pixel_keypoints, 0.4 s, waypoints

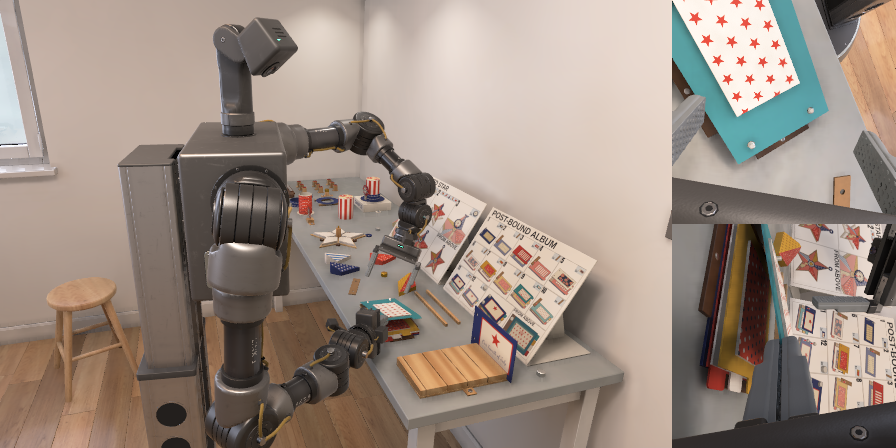R 122 251 1281, 46 -13 88, -2 -99 -14, 0. L 148 163 1410, -37 93 3, -89 -37 27, 110. Base. Camera 731, 1 -94 -34

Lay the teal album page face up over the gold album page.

R527666501546647500546639501 L564525503529569503570596504 B500500500
